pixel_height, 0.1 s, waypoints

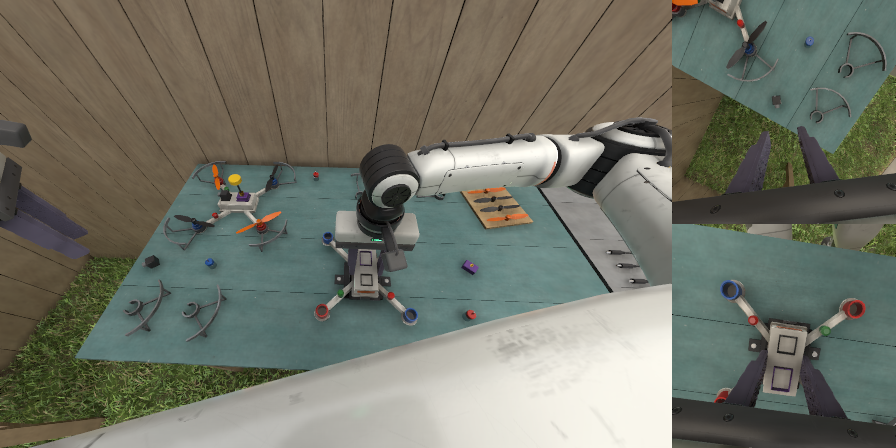R 65 448 212, 0 100 0, -100 0 5, 47. L -483 353 222, 0 100 0, 59 0 -81, 42. Base. Camera 514, 0 80 60, 100 0 0

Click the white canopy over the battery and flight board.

R364268061501500500489 L075240162 B500500500
